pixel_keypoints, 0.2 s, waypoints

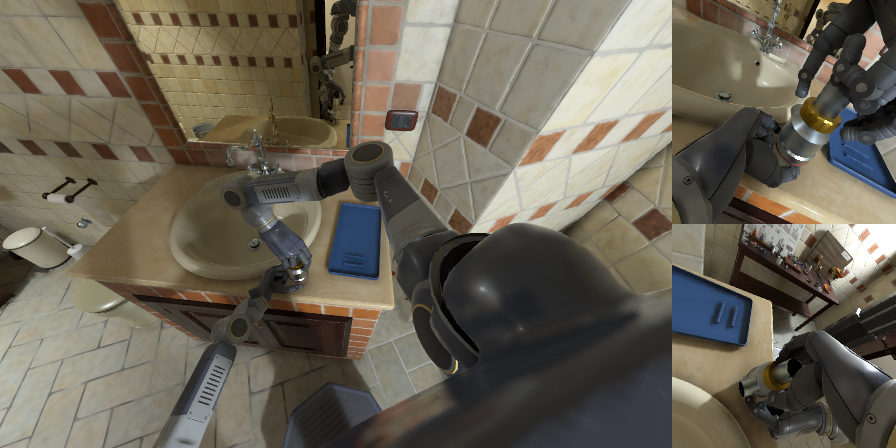R -118 100 643, 0 67 75, 84 41 -36, 55, tips 15 11 124, 24 82 125, 6 82 126, -10 40 66, -21 39 59. L -129 169 711, 77 4 64, 46 66 -59, 32, tips 15 -14 124, 15 -79 125, 6 -45 63, -10 -42 56, -22 -41 51. Base. Head -35 48. Camera 670, 0 -67 -75

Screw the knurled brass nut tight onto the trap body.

R452512501449543498468559504t500505500i500495500m500494500r500500500l500500500 L422585500461585506457571493t504467492i504531492m500500500r500500500l500500500 B500500500
